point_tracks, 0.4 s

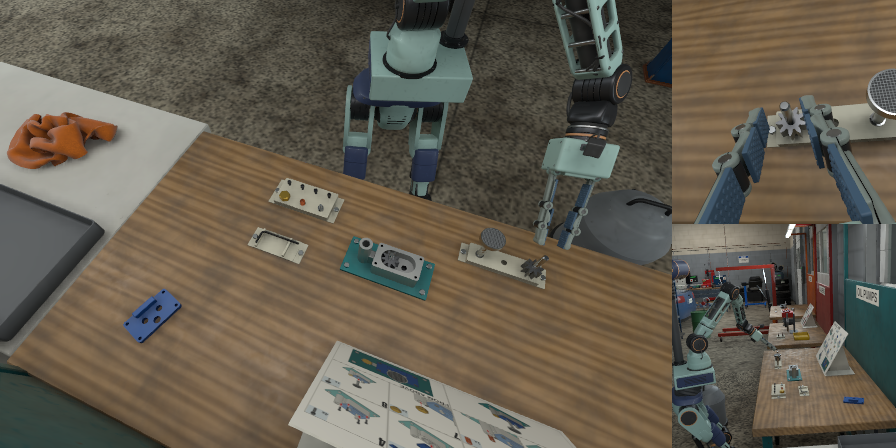R 430 23 651, -16 96 22, -98 -18 10, 34. Base. Camera 681, 1 -52 -85
0: (571.9, 174.1, 0.625)
1: (567.0, 237.1, 0.648)
2: (538.6, 232.0, 0.654)
base: (0.000, 0.000, 0.000)

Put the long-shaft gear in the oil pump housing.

0: (563.1, 195.2, 0.638)
1: (556.1, 255.6, 0.662)
2: (534.3, 251.7, 0.667)
